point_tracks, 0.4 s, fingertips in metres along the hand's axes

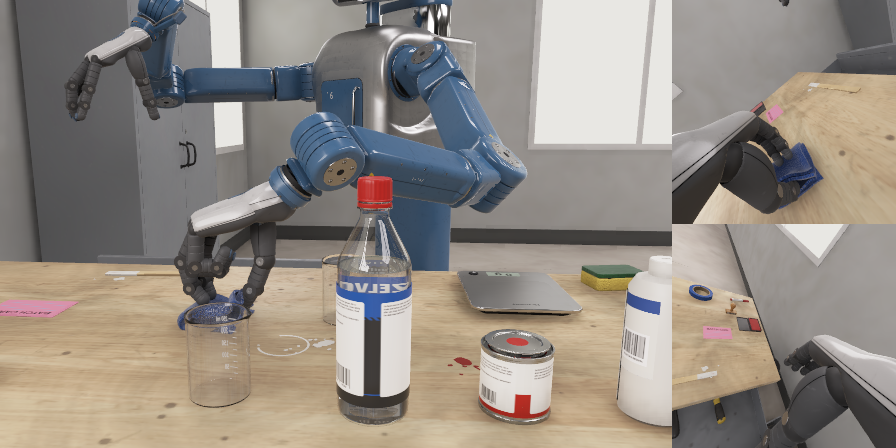R -490 -251 1232, 0 98 18, -77 12 -62, 136, tips 21 -15 175, 30 148 177, 6 149 178, -18 150 173, -40 147 146. L -168 108 831, -17 96 22, 96 21 -19, 38, tips 22 -37 177, 34 -96 178, 9 -96 178, -14 -57 94, -30 -56 85. Camera 1199, 0 -98 -18
0: (112.8, 55.8, 1.209)
1: (151.1, 111.6, 1.280)
2: (80.0, 111.1, 1.183)
3 thumb: (0.021, -0.015, 0.175)
4 index: (0.030, 0.148, 0.177)
5 middle: (0.006, 0.149, 0.178)
6 ring: (-0.018, 0.150, 0.173)
7 little: (-0.040, 0.147, 0.146)
10: (234.5, 218.2, 0.805)
11: (241.9, 299.1, 0.825)
12: (206.6, 290.0, 0.836)
13 thumb: (0.022, -0.037, 0.177)
14 index: (0.034, -0.096, 0.178)
15 middle: (0.009, -0.096, 0.178)
16 ring: (-0.014, -0.057, 0.094)
17 little: (-0.030, -0.056, 0.085)

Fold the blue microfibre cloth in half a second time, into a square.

0: (113.0, 55.7, 1.210)
1: (151.3, 111.5, 1.280)
2: (80.2, 110.9, 1.183)
10: (257.9, 213.9, 0.795)
11: (275.5, 295.2, 0.812)
12: (239.0, 291.1, 0.824)
14 index: (0.034, -0.097, 0.178)
